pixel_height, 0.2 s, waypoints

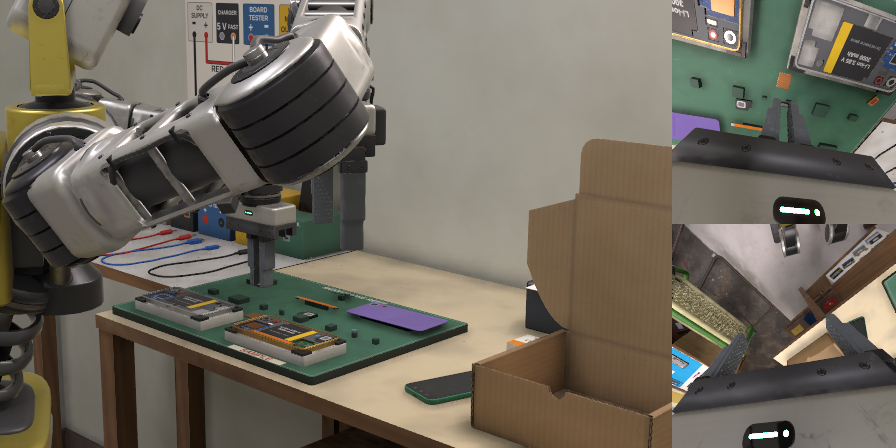R 1 233 1062, 0 100 0, -23 0 97, 110. L -115 453 1673, 0 100 0, -72 0 70, 11. Base. Camera 521, 0 21 98, 100 0 0

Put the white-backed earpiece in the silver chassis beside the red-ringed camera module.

R335222288 L205271071500500500497 B500500500
